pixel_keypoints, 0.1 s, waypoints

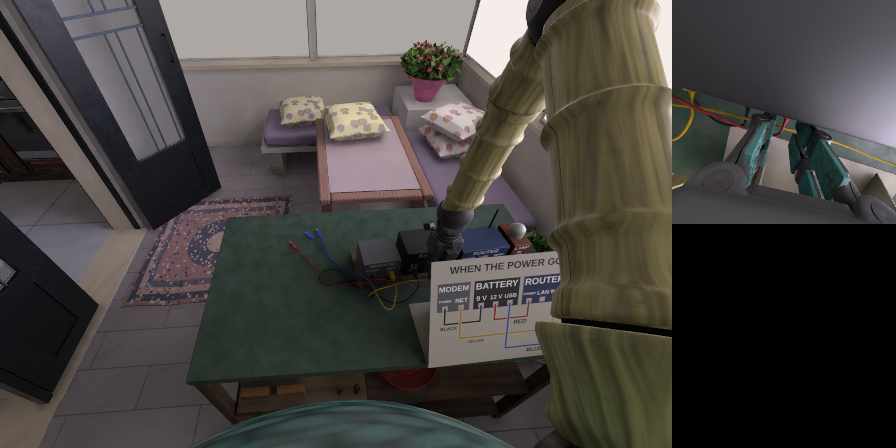R 305 139 940, 1 73 68, 99 -11 11, 25. Base. Head -12 45. Camera 851, 0 -71 -71

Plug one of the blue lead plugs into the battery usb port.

R605509465590557461605554462 B500500500 E501500
